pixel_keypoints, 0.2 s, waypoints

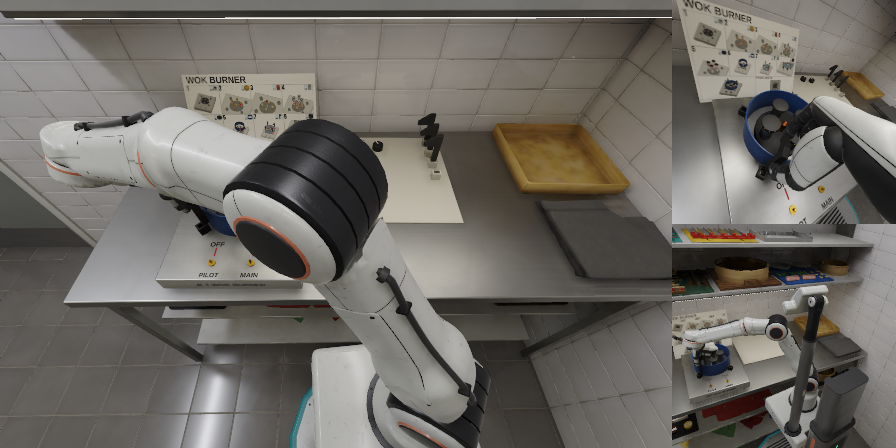R -337 -61 715, -18 50 85, 70 -54 47, 25, tips 21 33 176, 22 96 177, 9 64 89, -14 61 79, -31 59 72. Base. Camera 711, 0 -61 -80

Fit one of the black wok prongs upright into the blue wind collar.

R349411501357465507369456496t500516497i501490498m500499500r499500500l501499501 B500500500
